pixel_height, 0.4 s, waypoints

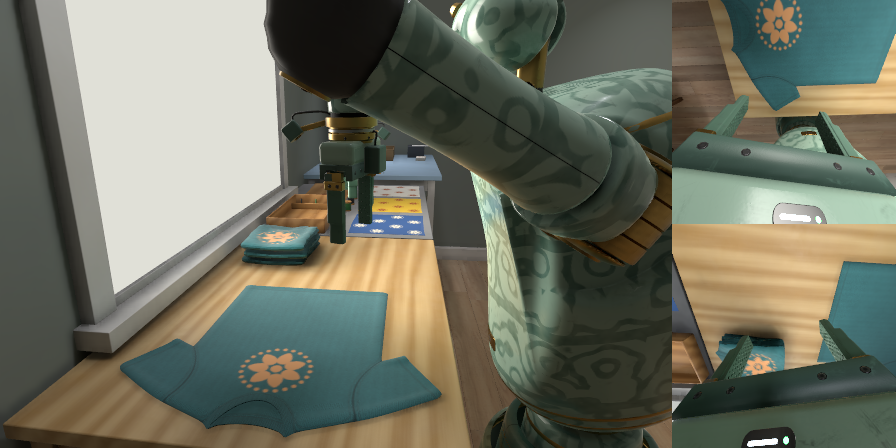R 30 207 1046, 1 100 0, 12 0 -99, 94. L 21 170 598, 1 100 0, 41 0 91, 94. Base. Camera 419, 0 27 96, 100 1 0

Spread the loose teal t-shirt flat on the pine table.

R332203183500470501493 L317253209500531501493 B500500500
